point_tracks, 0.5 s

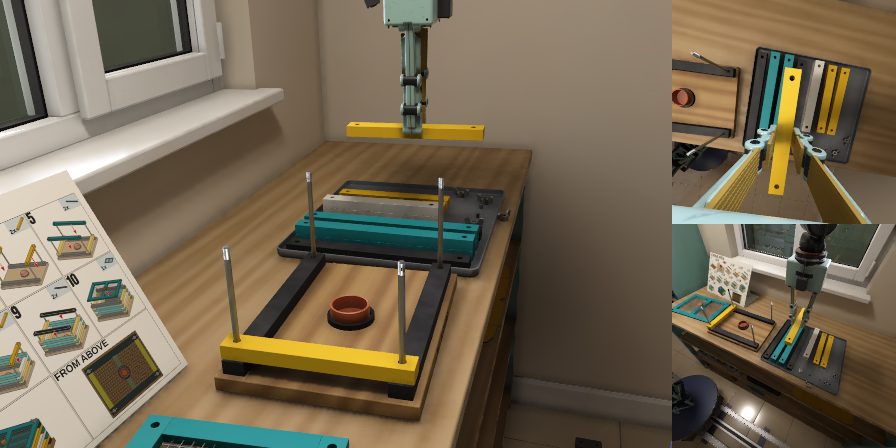R 140 -189 1147, 5 92 39, 30 -38 88, 29. Base. Camera 492, -5 -93 -37
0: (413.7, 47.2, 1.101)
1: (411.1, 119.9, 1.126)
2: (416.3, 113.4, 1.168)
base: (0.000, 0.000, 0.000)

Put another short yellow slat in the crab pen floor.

0: (386.8, 42.1, 0.988)
1: (385.9, 121.8, 1.018)
2: (390.2, 117.4, 1.046)
